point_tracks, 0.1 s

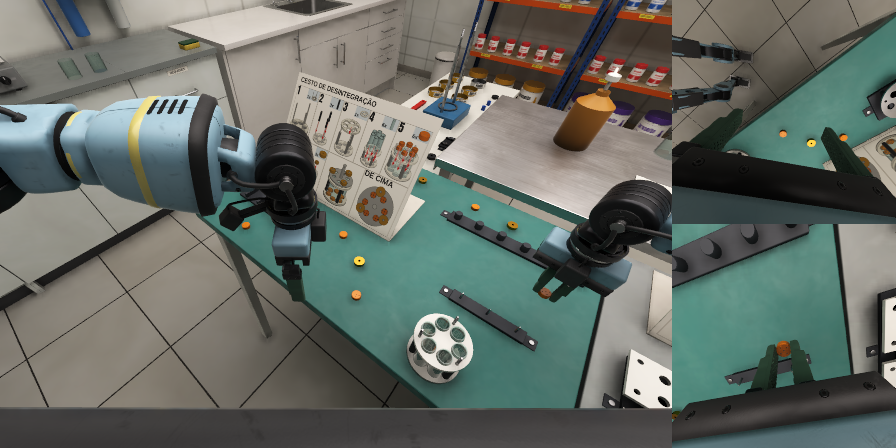R 398 124 547, 0 68 74, 71 51 -48, 19. L -59 68 500, 1 68 73, 1 -73 68, 110. Base. Head 0 47. Camera 562, 0 -68 -73
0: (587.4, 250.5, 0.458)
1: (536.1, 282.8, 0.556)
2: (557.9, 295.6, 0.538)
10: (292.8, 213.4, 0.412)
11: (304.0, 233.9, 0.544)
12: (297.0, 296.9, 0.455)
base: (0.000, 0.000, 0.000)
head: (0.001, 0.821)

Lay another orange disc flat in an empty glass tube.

0: (572.1, 256.9, 0.431)
1: (526.7, 293.7, 0.524)
2: (538.4, 300.7, 0.514)
10: (292.8, 213.4, 0.412)
11: (304.0, 233.8, 0.544)
12: (297.0, 296.8, 0.455)
